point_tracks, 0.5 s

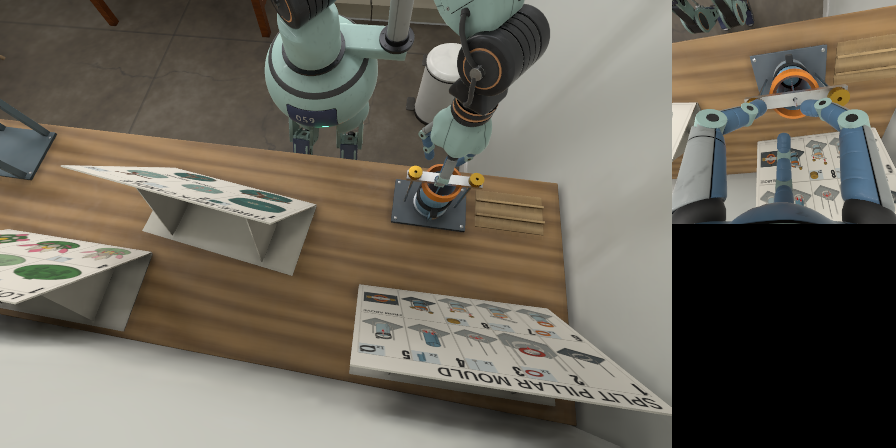R 208 -116 593, 6 34 94, 68 68 -29, 46, tips 0 -31 147, 26 15 146, -27 15 146. Base. Camera 731, -6 -34 -94
0: (462.8, 123.4, 0.481)
1: (429.2, 153.0, 0.603)
2: (455.5, 173.9, 0.584)
3: (0.000, -0.031, 0.147)
4: (0.026, 0.015, 0.146)
5: (-0.027, 0.015, 0.146)
base: (0.000, 0.000, 0.000)

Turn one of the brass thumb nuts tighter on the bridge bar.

0: (447.4, 121.2, 0.483)
1: (412.4, 162.6, 0.596)
2: (446.4, 160.1, 0.594)
4: (0.027, 0.015, 0.146)
5: (-0.027, 0.015, 0.147)
